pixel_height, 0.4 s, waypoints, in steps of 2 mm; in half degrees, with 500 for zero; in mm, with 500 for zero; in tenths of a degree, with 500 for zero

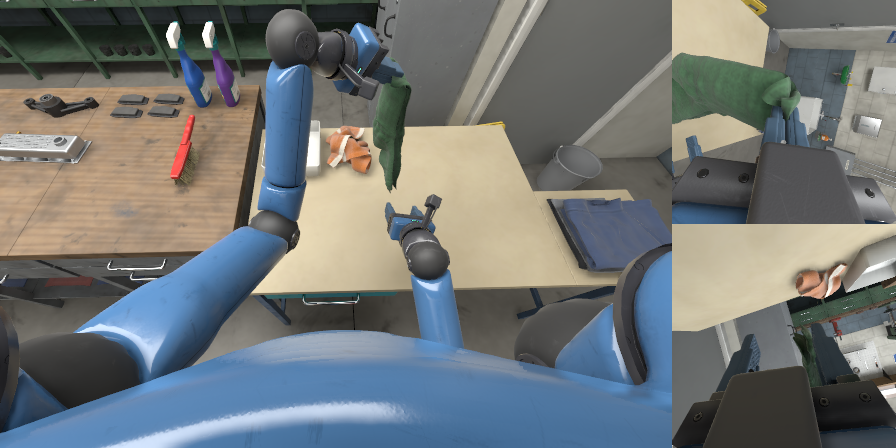R 174 603 373, -1 54 84, -99 -12 7, 60. L 112 311 506, 78 46 43, 50 -86 2, 5. Base. Camera 1596, 0 88 48, 100 0 0

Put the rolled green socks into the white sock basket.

R395209498505489487500 L405059652501500496495 B500500500
